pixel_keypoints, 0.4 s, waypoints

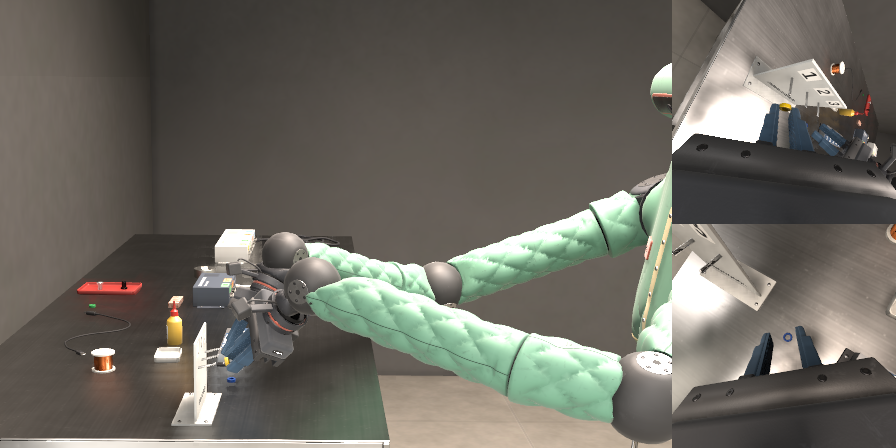R -187 238 1699, -43 86 -28, -71 -12 70, 32. L -164 221 1493, -62 61 49, -17 -72 67, 15. Camera 555, 1 -99 -15

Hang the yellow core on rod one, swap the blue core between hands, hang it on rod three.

R428603501 L442638502398692499400708505
